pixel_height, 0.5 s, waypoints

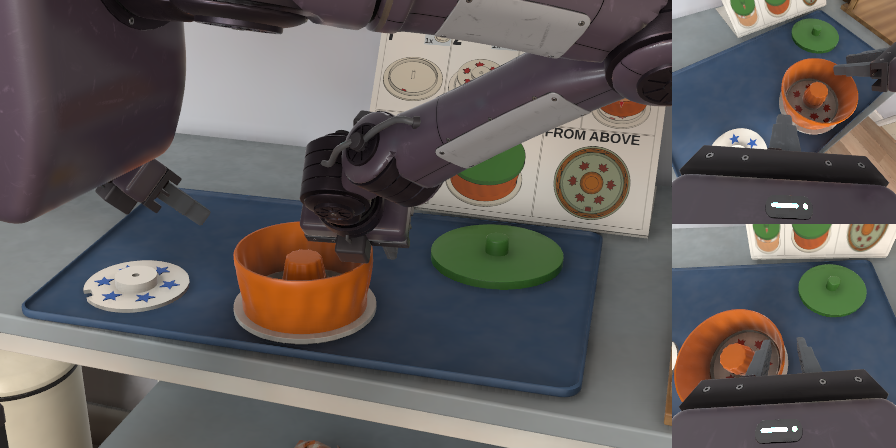R 33 504 1049, 17 69 70, 97 -2 -23, 36. L -169 471 1077, 61 70 38, 53 0 -85, 0. Base. Camera 599, -1 41 91, 100 2 0

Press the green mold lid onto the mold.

R432222099503513500520 L175205130501541494560 B500500500
